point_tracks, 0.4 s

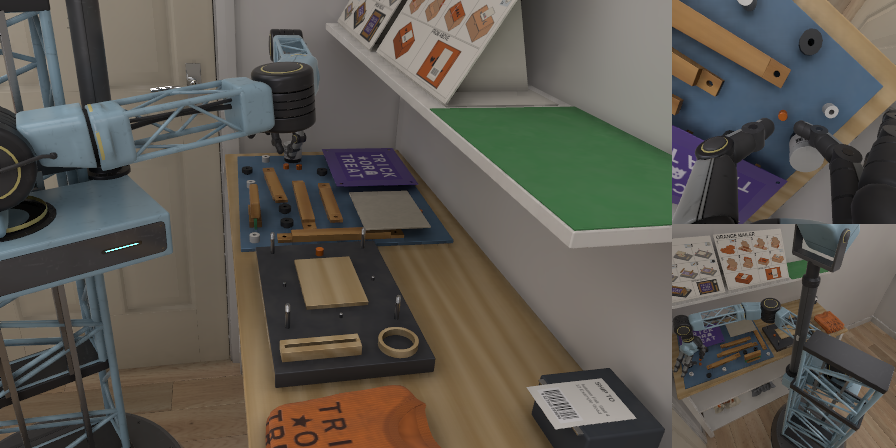R -139 -209 1639, -4 89 45, -66 -36 66, 26, tips 0 -25 176, 30 124 157, 0 23 178, -30 124 157. Base. Camera 621, 4 -89 -45
0: (284.9, 104.8, 1.586)
1: (289.7, 149.7, 1.624)
2: (279.7, 145.1, 1.654)
3: (0.000, -0.025, 0.176)
4: (0.030, 0.124, 0.157)
5: (0.000, 0.023, 0.178)
6: (-0.030, 0.124, 0.157)
base: (0.000, 0.000, 0.000)

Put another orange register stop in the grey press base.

0: (285.5, 107.4, 1.588)
1: (290.4, 152.1, 1.627)
2: (280.4, 147.5, 1.657)
3: (0.000, -0.026, 0.176)
4: (0.030, 0.124, 0.158)
5: (0.000, 0.024, 0.178)
6: (-0.030, 0.124, 0.158)
